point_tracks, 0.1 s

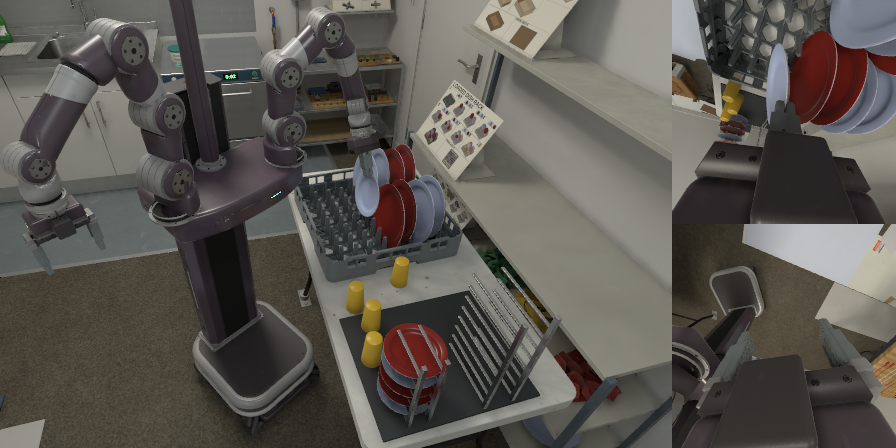R -547 64 898, -3 77 64, -70 45 -56, 94. L 106 -172 1433, 18 93 33, 86 -31 40, 2. Base. Camera 1083, 3 -76 -65
0: (50.7, 208.3, 0.821)
1: (100.7, 240.7, 0.930)
2: (44.0, 267.1, 0.866)
10: (361.2, 135.8, 1.393)
11: (369.7, 170.6, 1.437)
12: (364.1, 172.4, 1.428)
base: (0.000, 0.000, 0.000)

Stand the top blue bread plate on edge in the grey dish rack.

0: (50.8, 208.2, 0.821)
1: (100.7, 240.6, 0.930)
2: (44.0, 267.1, 0.866)
10: (357.4, 131.6, 1.419)
11: (366.4, 164.6, 1.474)
12: (361.2, 166.5, 1.469)
